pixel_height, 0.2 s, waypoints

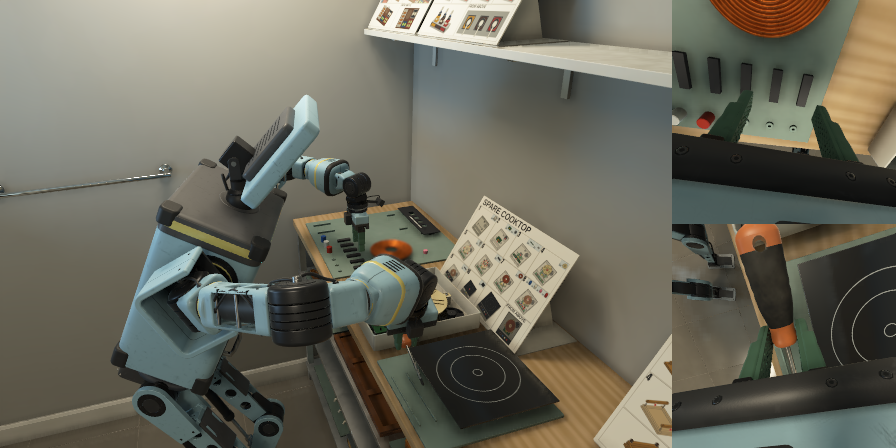R 129 731 933, -3 95 30, 97 -4 23, 26. L 45 769 1517, 0 100 -1, 21 -1 -98, 66. Base. Camera 855, -2 42 91, 100 4 0

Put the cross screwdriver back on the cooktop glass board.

R409363093477496498474 L358247062501495500500 B500500500
